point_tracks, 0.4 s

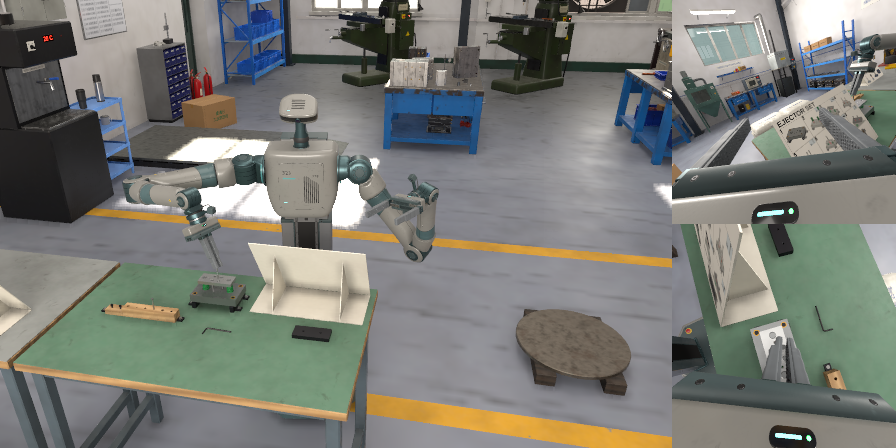R -432 147 1945, 35 92 17, -60 36 -71, 8. L 168 -24 1916, -72 37 -59, -68 -20 70, 128. Base. Camera 2002, -1 -90 -44
0: (203.0, 233.2, 1.925)
1: (218.9, 262.0, 1.954)
2: (213.1, 265.2, 1.935)
10: (403.4, 204.6, 1.986)
11: (366.9, 212.6, 1.968)
12: (397.7, 220.4, 1.863)
base: (0.000, 0.000, 0.000)

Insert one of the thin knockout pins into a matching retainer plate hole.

0: (204.5, 243.3, 1.943)
1: (219.3, 272.1, 1.970)
2: (215.2, 274.4, 1.956)
10: (403.4, 204.7, 1.986)
11: (366.9, 212.7, 1.968)
12: (397.7, 220.5, 1.863)
